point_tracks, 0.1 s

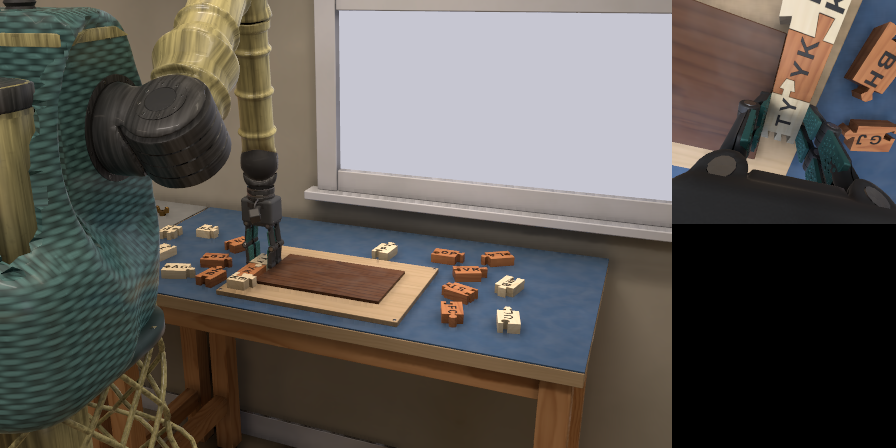R -171 76 1735, 1 95 32, -92 -12 38, 43. Base. Camera 678, -1 -95 -33
0: (260.6, 206.9, 1.697)
1: (274.6, 257.1, 1.724)
2: (251.1, 253.5, 1.747)
base: (0.000, 0.000, 0.000)

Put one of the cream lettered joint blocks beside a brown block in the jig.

0: (260.4, 207.8, 1.698)
1: (272.5, 257.7, 1.727)
2: (252.7, 254.5, 1.747)
